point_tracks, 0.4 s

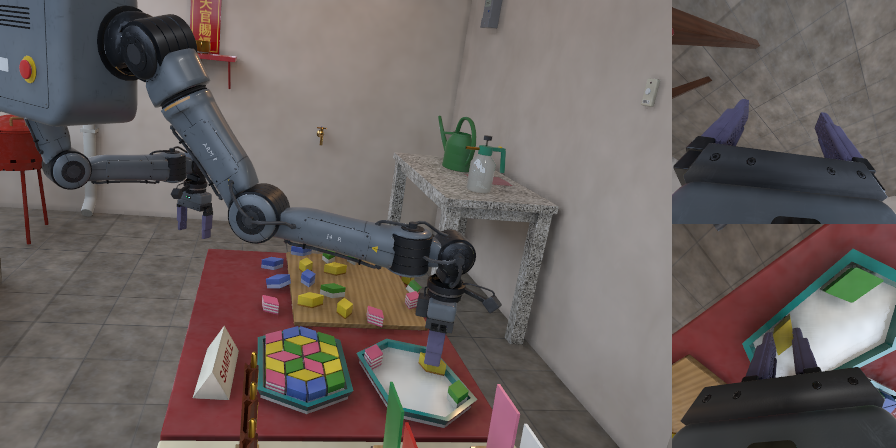R 186 249 1083, -11 95 29, -22 26 -94, 26. L -433 18 1729, -11 95 30, -82 -25 51, 94. Base. Camera 1340, 11 -95 -30
0: (442.9, 296.0, 1.047)
1: (432.9, 347.6, 1.104)
2: (431.5, 359.1, 1.061)
10: (194.3, 190.9, 1.693)
11: (180.2, 224.2, 1.757)
12: (206.3, 233.7, 1.700)
base: (0.000, 0.000, 0.000)

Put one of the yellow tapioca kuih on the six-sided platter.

0: (442.9, 295.9, 1.047)
1: (433.2, 345.5, 1.112)
2: (431.3, 361.3, 1.053)
